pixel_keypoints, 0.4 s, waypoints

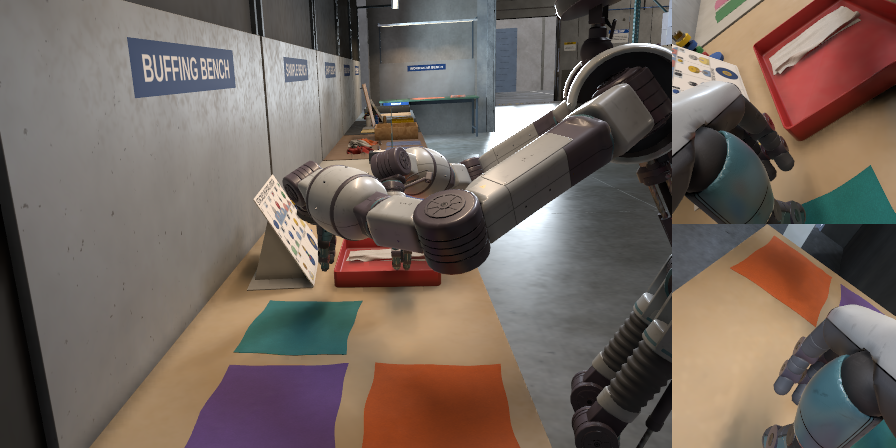R 169 88 1509, 7 97 25, -9 25 -96, 33, tips 22 31 154, 30 85 154, 6 85 154. L -25 92 1534, 5 97 25, -10 25 -96, 33, tips 22 -31 153, 30 -85 154, 6 -85 155. Base. Camera 586, -5 -97 -24

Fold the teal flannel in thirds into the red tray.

R517516430520583435519595427t500500499i500500501m500500500 L434517432436594435439584432t500500500i500500500m500501499 B500500500
